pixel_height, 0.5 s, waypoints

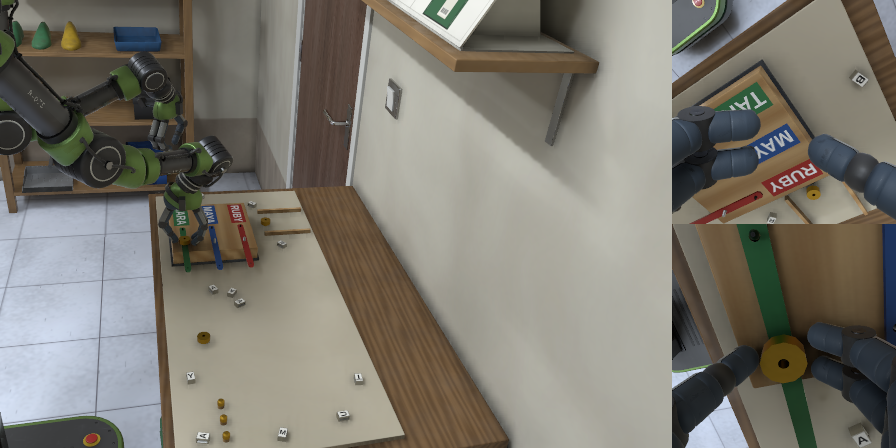R -293 880 1367, 1 100 0, 99 -1 15, 30, tips 0 -24 145, 12 23 146, -12 24 146. L -373 740 1587, 3 100 -1, 38 -1 93, 26, tips 0 22 129, 12 -21 131, -12 -21 131. Base. Camera 957, 5 51 86, 100 -10 0

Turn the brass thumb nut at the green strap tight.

R183237077499358501501t500500501i500501501m500500500 L169146216500500500501t500501500i500500500m500500500 B500500500
